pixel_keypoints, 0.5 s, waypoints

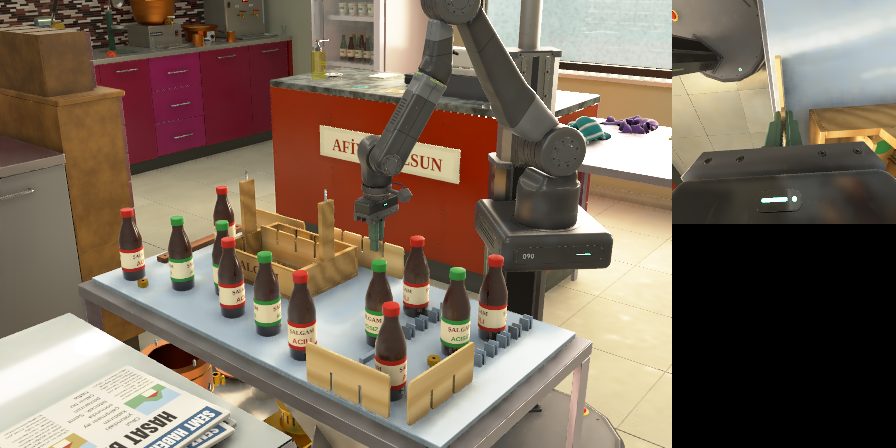R 96 50 1744, 1 94 35, -66 27 -70, 4. Base. Camera 724, -2 -94 -34

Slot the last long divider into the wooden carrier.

R511364458514440457510442460 B500500500
